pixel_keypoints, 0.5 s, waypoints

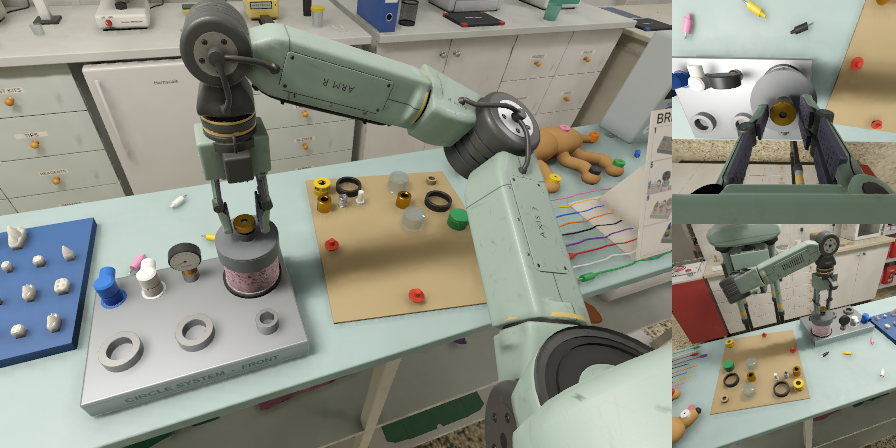R -136 -9 549, -6 72 69, 94 -19 28, 39. Base. Camera 558, 5 -72 -69

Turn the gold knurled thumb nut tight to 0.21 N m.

R397385499401509475415470523 B500500500
